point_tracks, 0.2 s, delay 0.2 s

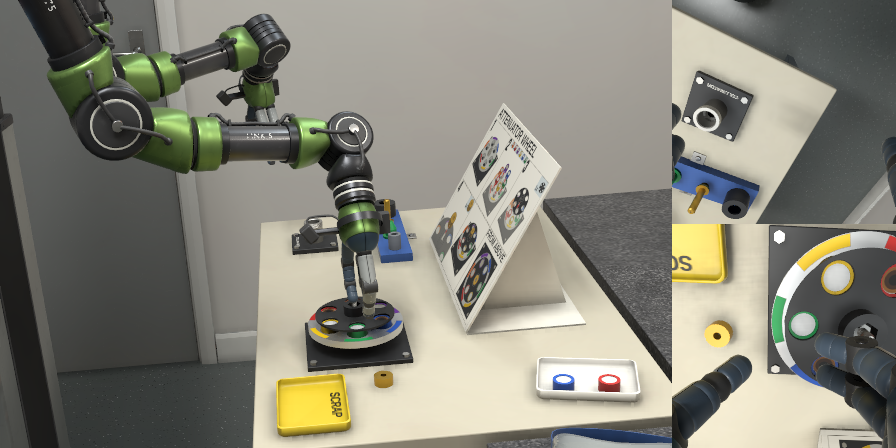R 42 112 1556, 8 94 34, -19 -32 93, 42, tips 0 -30 146, 12 29 147, -12 29 146. L -144 -152 2077, 7 94 34, -40 -29 87, 126, tips 0 75 145, 12 -74 147, -12 -74 147. Base. Camera 743, -7 -94 -34
0: (357.3, 222.9, 1.515)
1: (367.5, 306.6, 1.527)
2: (358.6, 290.6, 1.584)
3: (0.000, -0.030, 0.146)
4: (0.012, 0.029, 0.147)
5: (-0.012, 0.029, 0.146)
10: (256.7, 87.5, 2.036)
11: (250.3, 138.8, 2.141)
12: (275.3, 155.1, 2.014)
13: (0.000, 0.075, 0.145)
14: (0.012, -0.074, 0.147)
15: (-0.012, -0.074, 0.147)
base: (0.000, 0.000, 0.000)

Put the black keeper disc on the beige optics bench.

0: (346.4, 207.9, 1.571)
1: (355.9, 288.8, 1.583)
2: (347.7, 273.7, 1.641)
5: (-0.012, 0.028, 0.146)
10: (256.9, 87.5, 2.037)
11: (250.5, 138.9, 2.142)
12: (275.6, 155.2, 2.014)
